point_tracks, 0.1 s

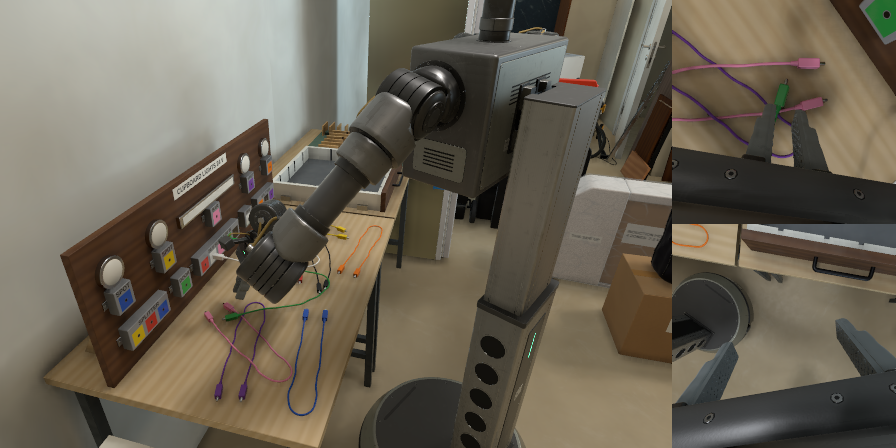R 347 -326 1552, -25 86 45, -13 -49 86, 101. L -236 165 1085, -39 87 29, -41 -45 80, 18. Base. Camera 1572, 0 -87 -49
0: (446.5, 95.9, 1.498)
1: (439.7, 135.2, 1.500)
2: (428.7, 124.6, 1.604)
10: (255.0, 248.2, 1.050)
11: (236.7, 285.9, 1.101)
12: (240.3, 294.7, 1.070)
base: (0.000, 0.000, 0.000)

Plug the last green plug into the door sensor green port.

0: (446.5, 95.9, 1.498)
1: (439.7, 135.2, 1.500)
2: (428.7, 124.7, 1.604)
10: (251.7, 254.2, 1.050)
11: (235.0, 290.0, 1.109)
12: (238.8, 301.7, 1.069)
